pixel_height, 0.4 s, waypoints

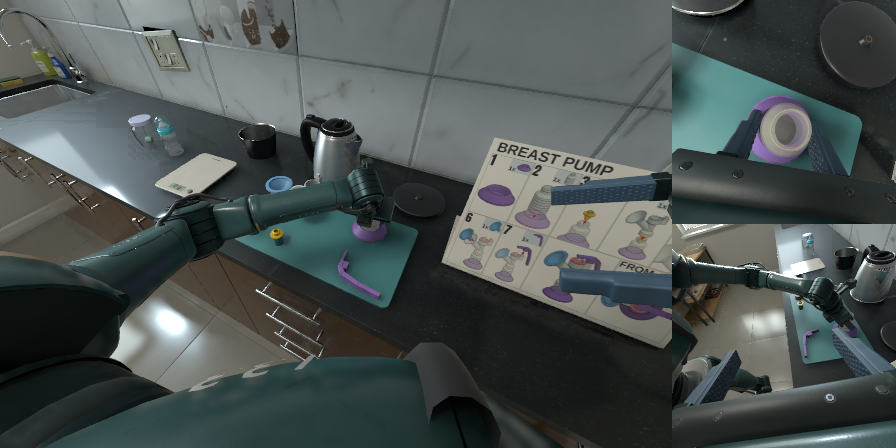R 225 182 166, -79 45 41, 45 -1 89, 110. L 91 472 484, 19 84 51, 95 -2 -32, 54. Base. Head 19 46. Camera 528, 0 72 70, 100 0 0

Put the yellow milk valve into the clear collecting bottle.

R570231346 L370215057500500500512 B500500500 E500499
